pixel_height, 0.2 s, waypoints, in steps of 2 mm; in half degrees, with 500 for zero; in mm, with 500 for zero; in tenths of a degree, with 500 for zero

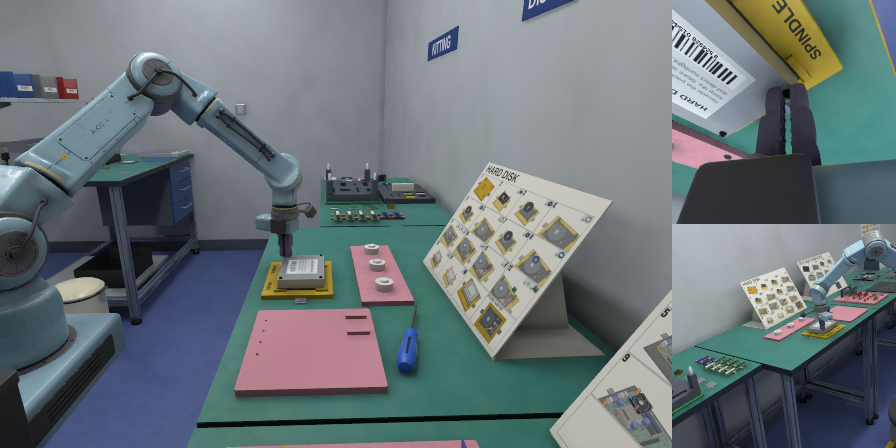R -123 348 927, 0 100 0, -90 0 43, 5. Base. Camera 1219, 0 29 96, 100 0 0

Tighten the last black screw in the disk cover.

R286251435500499500510 B499500500
